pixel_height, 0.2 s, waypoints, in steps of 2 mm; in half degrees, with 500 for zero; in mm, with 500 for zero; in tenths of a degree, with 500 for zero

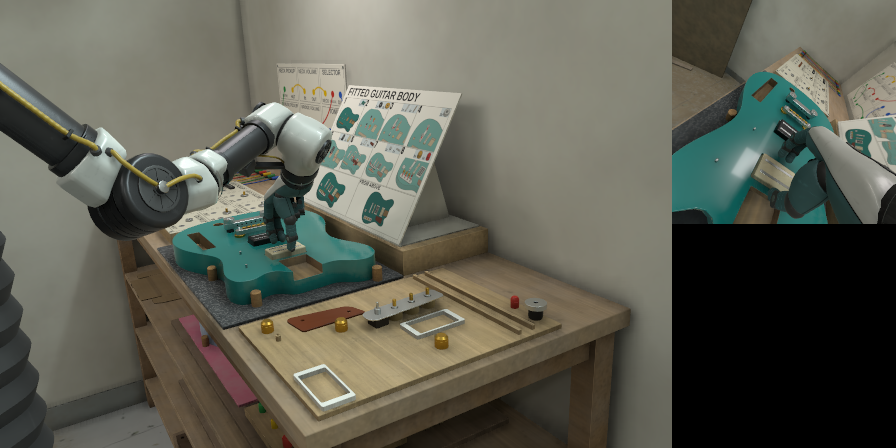R -122 356 1065, 1 100 0, -47 0 88, 44, tips 15 18 124, 24 78 126, 6 77 125, -10 43 56, -22 41 51. Base. Camera 1272, -2 30 95, 100 7 0

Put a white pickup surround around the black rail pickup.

R283234463500500500499t500500500i500499499m500499500r500499507l500498505 B500500500
